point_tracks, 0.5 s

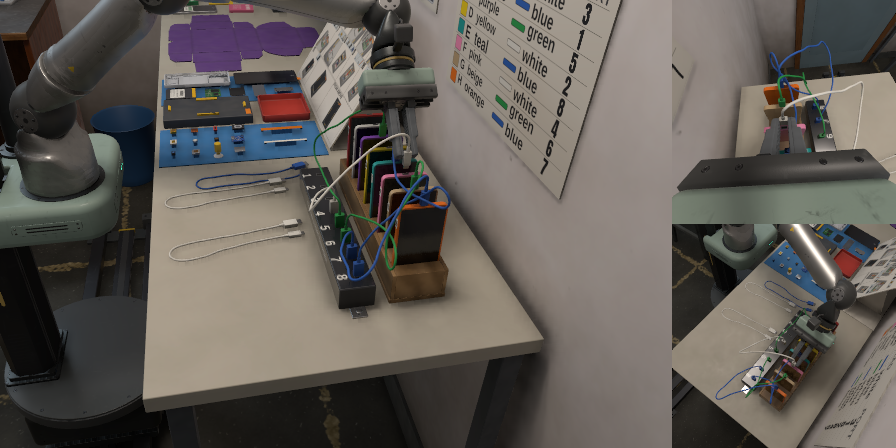R 104 -112 888, 12 98 -17, -98 8 -18, 11. Base. Camera 621, 4 -81 -59
0: (393.8, 73.7, 0.908)
1: (414.1, 148.1, 0.891)
2: (394.4, 149.3, 0.885)
base: (0.000, 0.000, 0.000)

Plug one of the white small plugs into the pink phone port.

0: (394.0, 79.2, 0.913)
1: (410.3, 154.0, 0.898)
2: (397.7, 154.8, 0.894)
